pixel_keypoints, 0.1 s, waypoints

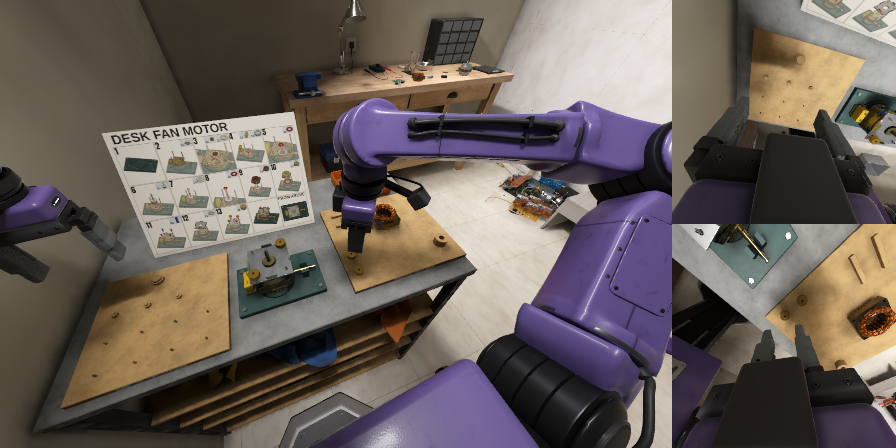R 42 29 445, 0 69 72, 22 -70 68, 31. L -415 59 360, 0 70 72, 92 -28 27, 94. Base. Head -23 46. Camera 477, 0 -70 -72

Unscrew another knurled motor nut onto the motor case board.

R487435491477515520502507465 L163468500285537500198571500 B500500500 E504501
